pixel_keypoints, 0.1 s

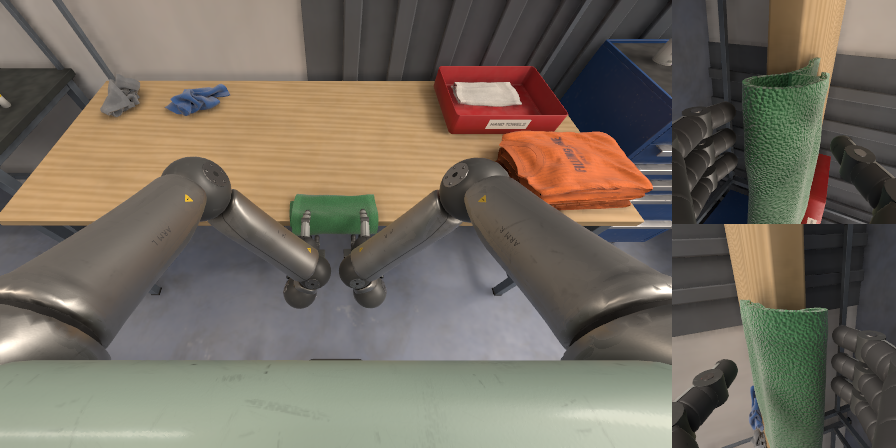R 77 8 814, 0 -63 77, 0 77 63, 76, tips 0 -48 145, 23 46 147, 0 46 146, -23 47 147. L -82 11 815, 0 -62 78, 0 -78 -62, 76, tips 0 47 145, 23 -46 147, 0 -47 147, -23 -46 146. Base. Head 0 57. Camera 1494, 0 -54 -84

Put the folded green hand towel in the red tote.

R528546501526485505524519498t500503500i500496500m500496500r500496500 L468547498471487502473521495t500497500i500504500m500504500r500505500 B500500500
